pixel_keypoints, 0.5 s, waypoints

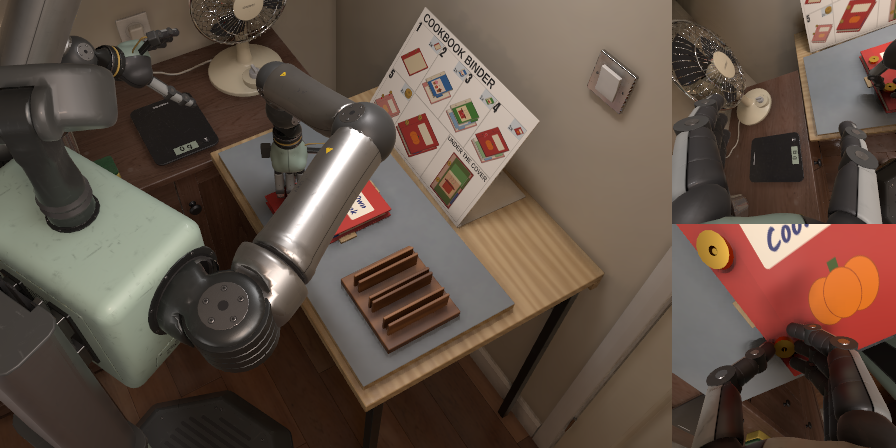R -99 -86 1465, 0 59 81, 4 80 -59, 19, tips 0 -19 144, 23 12 145, 0 18 147, -23 13 145. L -329 -320 1365, 60 -10 80, 35 92 -15, 126, tips 0 76 145, 23 -74 147, 0 -74 147, -23 -74 147. Base. Camera 1195, 0 -59 -81

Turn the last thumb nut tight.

R452386500460438495450445505t500501500i500502501m500498499r500502501 L293260500353316500331222499 B500500500
